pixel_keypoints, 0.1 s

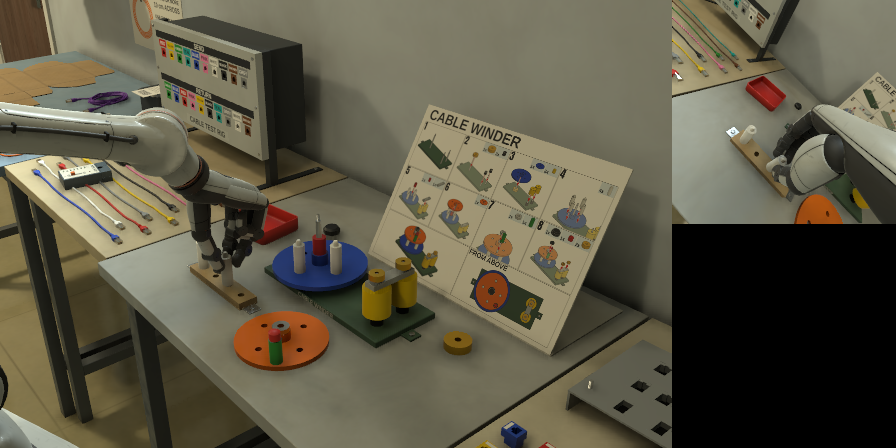R -189 58 1305, 2 89 45, 59 -37 72, 11, tips 21 49 176, 34 81 178, 9 81 177, -15 61 79, -31 60 72. Base. Camera 700, -2 -89 -45

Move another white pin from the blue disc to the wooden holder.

R384458502386556505394549499t501507498i499495498m500498499r500500500l501500500 B500500500
